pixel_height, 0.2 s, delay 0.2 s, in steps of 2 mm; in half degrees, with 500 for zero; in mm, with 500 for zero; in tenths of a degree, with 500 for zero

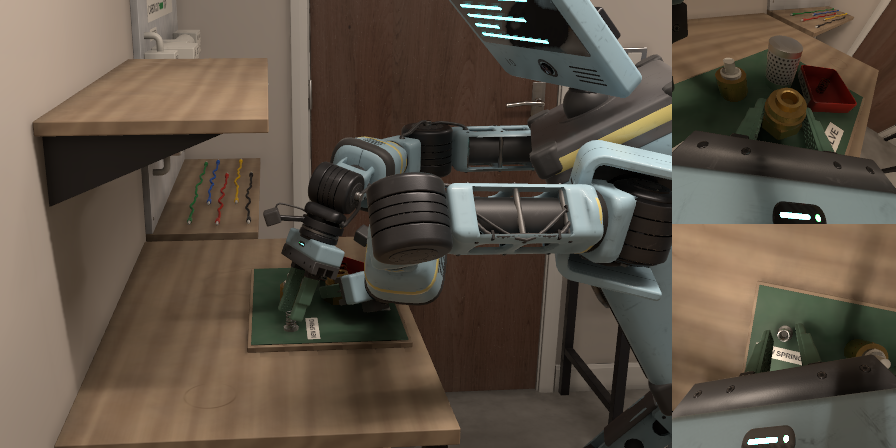R -71 526 1265, -35 92 -19, -48 0 88, 32. L 7 539 1388, -54 38 76, 82 0 58, 49. Base. Camera 1423, 0 29 96, 100 0 0

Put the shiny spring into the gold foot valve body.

R291308448500500500481 L339287442500500500490 B500500500
